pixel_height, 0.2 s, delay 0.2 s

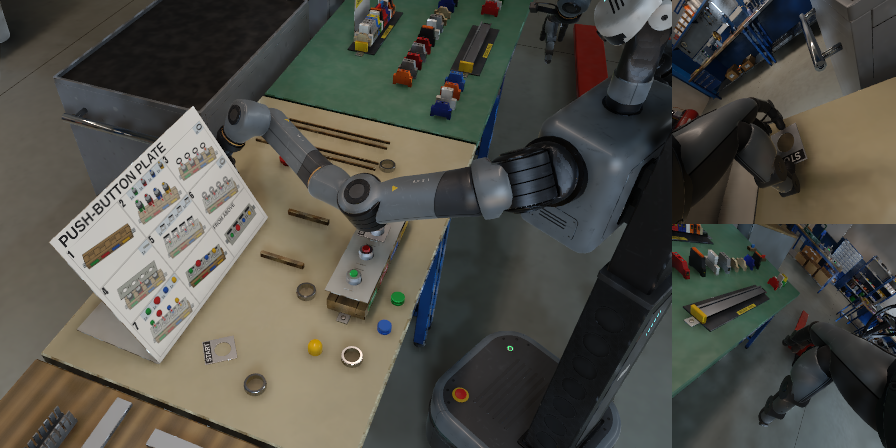R 566 839 1513, 0 100 0, 22 0 98, 96, tips 17 -13 122, 29 106 123, 6 107 125, -18 107 121. L -296 978 1134, 0 100 0, 100 0 -3, 33, tips 17 -13 110, 27 -80 110, 6 -44 66, -13 -40 59. Base. Camera 991, 0 71 71, 100 0 0

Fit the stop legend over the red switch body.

R547046152 L239172034500543500485t501492499i499509498m500499497r500499498
